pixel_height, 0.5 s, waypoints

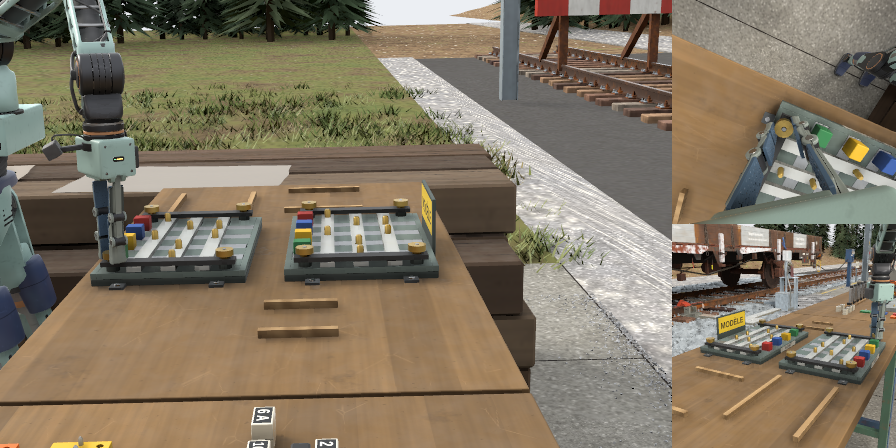R -375 379 1433, -1 100 -1, -63 0 78, 28. Base. Camera 439, -1 24 97, 100 2 0

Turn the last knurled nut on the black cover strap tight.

R111247060500507500491 B500500500
